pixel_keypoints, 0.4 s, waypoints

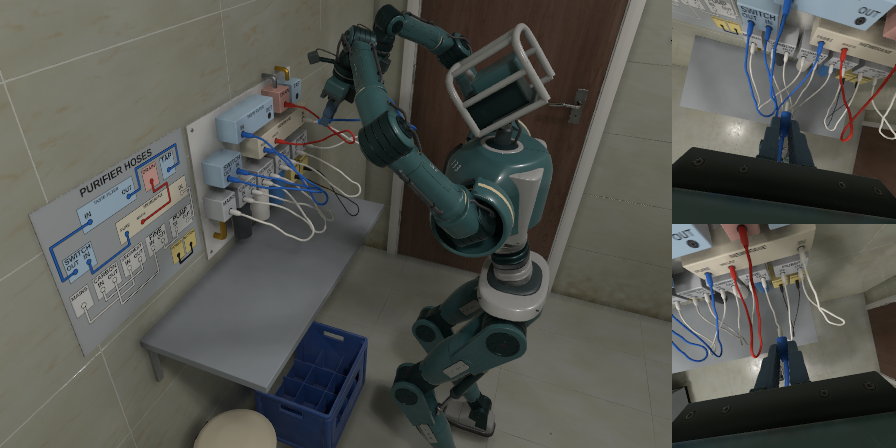R 70 -382 1423, -33 68 65, 39 -52 75, 13. L -23 -260 1240, -36 68 64, 38 -52 77, 13. Base. Camera 1763, 1 -83 -56

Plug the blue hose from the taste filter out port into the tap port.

R541242497523301501525297494 L509280497492340494489344502 B500500500
